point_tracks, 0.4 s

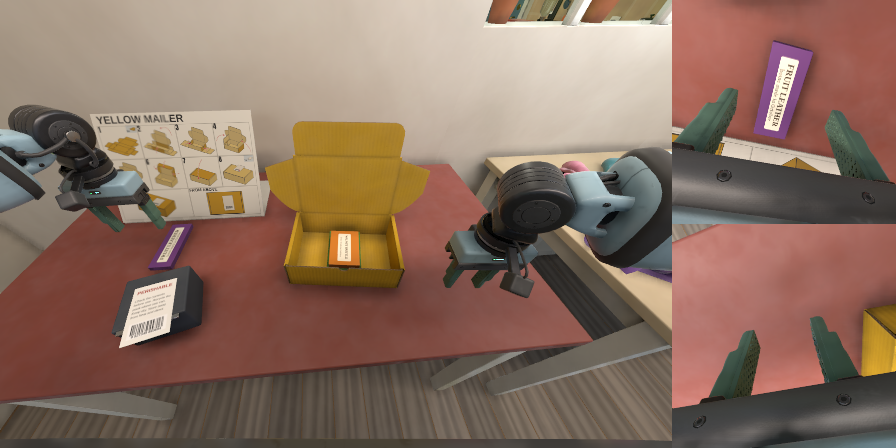R 248 110 436, -1 69 72, -100 -1 0, 46. L -441 0 500, -1 70 72, -99 7 -8, 79. Base. Head 0 46. Camera 491, 0 -69 -72
0: (494.4, 240.4, 0.349)
1: (479.3, 279.7, 0.436)
2: (445.2, 279.5, 0.436)
10: (96.8, 177.9, 0.414)
11: (113.6, 224.7, 0.496)
12: (161.0, 221.5, 0.504)
base: (0.000, 0.000, 0.000)
head: (0.002, 0.803)

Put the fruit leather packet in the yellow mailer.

0: (494.4, 240.4, 0.349)
1: (479.4, 279.7, 0.436)
2: (445.2, 279.5, 0.436)
10: (121.2, 190.5, 0.465)
11: (132.9, 230.9, 0.548)
12: (175.4, 228.2, 0.555)
head: (-0.001, 0.803)
